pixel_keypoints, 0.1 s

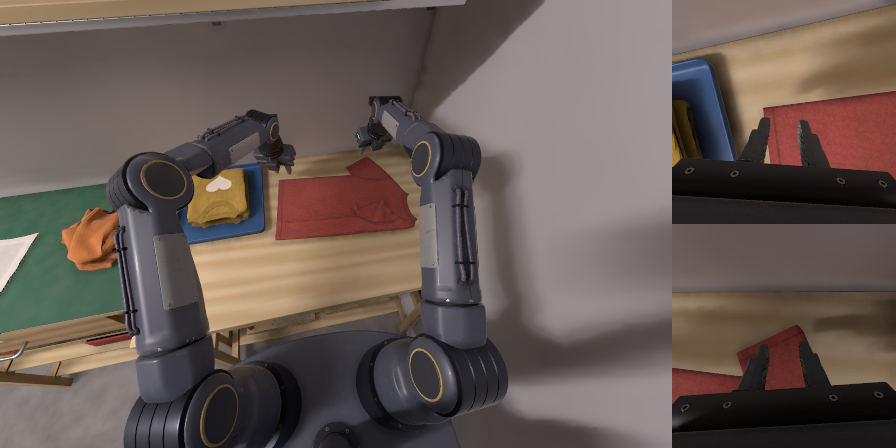R 111 -266 896, -12 18 98, 96 -24 16, 34. L -176 -180 837, 4 27 96, 99 9 -6, 31. Base. Head -9 54. Camera 1452, 0 -58 -82

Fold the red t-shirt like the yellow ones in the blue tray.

R537363519522389519536387516 L438391520455419520440419517 B500500500 E499499
